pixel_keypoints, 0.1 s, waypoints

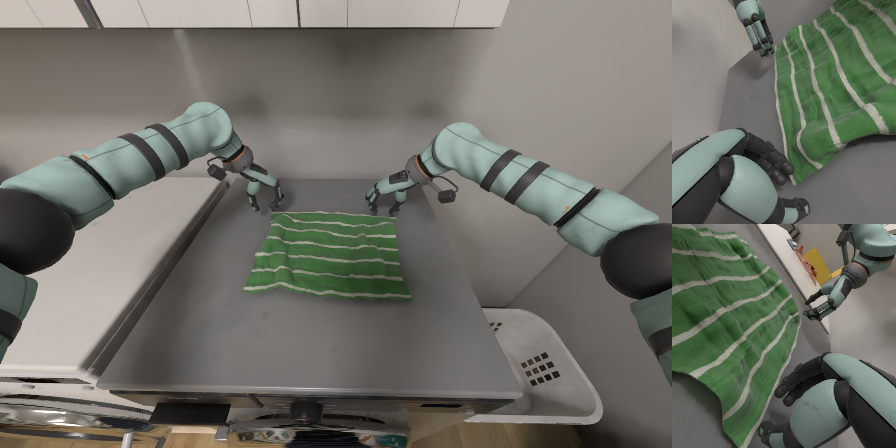R 119 -36 554, 0 62 79, -98 -14 11, 27, tips 13 21 103, 18 60 104, 3 62 105. L -177 -43 557, -19 79 59, -89 11 -44, 26, tips 13 -21 104, 17 -60 106, 4 -58 105. Base. Head 0 24. Camera 467, 0 -75 -67

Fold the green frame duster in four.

R554419407558485421530479426t499490501i500507501m500505501 L435392468423466470445463477t500504500i500499500m500496500 B500500500 E501500
